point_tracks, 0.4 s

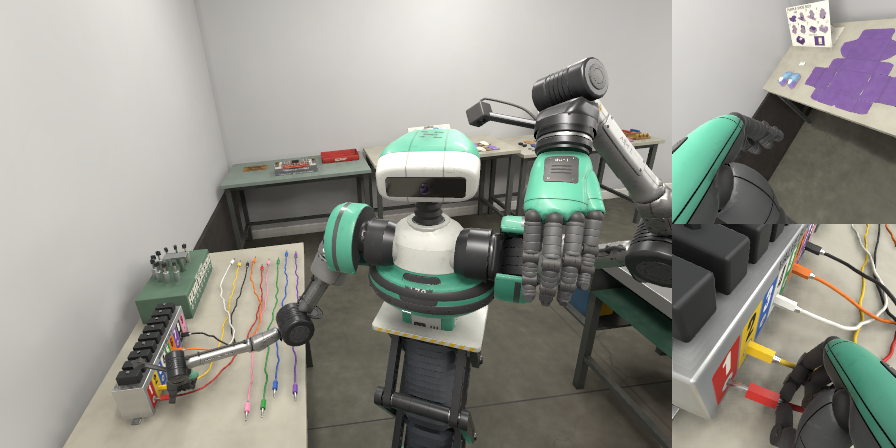R -486 525 1202, -22 94 26, -6 -28 96, 0, tips 16 37 106, 19 52 109, 6 45 63, -10 43 56, -22 42 51. L 245 51 490, 9 91 41, 42 -40 81, 96, tips 15 12 123, 21 -106 124, 4 -106 125, -13 -107 122, -28 -104 102. Base. Camera 1766, -9 -91 -40
0: (178.3, 363.6, 1.171)
1: (172.6, 399.7, 1.193)
2: (174.7, 395.1, 1.212)
3: (0.016, 0.037, 0.106)
4: (0.019, 0.052, 0.109)
5: (0.006, 0.045, 0.063)
6: (-0.010, 0.043, 0.056)
7: (-0.022, 0.042, 0.051)
10: (547.3, 170.6, 0.441)
11: (535.3, 243.7, 0.537)
12: (534.4, 290.4, 0.443)
13: (0.015, 0.012, 0.123)
14: (0.021, -0.106, 0.124)
15: (0.004, -0.106, 0.125)
16: (-0.013, -0.107, 0.122)
17: (-0.028, -0.104, 0.102)
base: (0.000, 0.000, 0.000)

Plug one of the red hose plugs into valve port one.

0: (170.3, 364.2, 1.167)
1: (164.6, 400.6, 1.188)
2: (166.9, 395.8, 1.208)
3: (0.022, 0.065, 0.085)
4: (0.026, 0.025, 0.083)
7: (-0.021, 0.042, 0.051)
10: (547.4, 170.8, 0.441)
11: (535.4, 243.8, 0.537)
12: (534.5, 290.6, 0.442)
